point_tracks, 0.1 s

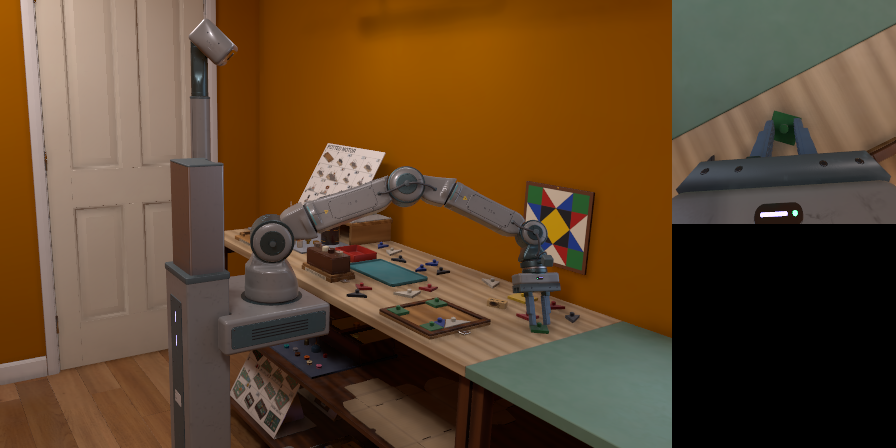R 523 248 1655, 4 98 -18, -98 1 -18, 28. Base. Camera 604, 2 -98 -21
0: (533.9, 272.9, 1.677)
1: (547.2, 319.2, 1.660)
2: (530.0, 319.9, 1.651)
base: (0.000, 0.000, 0.000)

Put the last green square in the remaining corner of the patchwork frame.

0: (533.9, 272.9, 1.677)
1: (542.2, 319.3, 1.657)
2: (535.0, 319.6, 1.654)
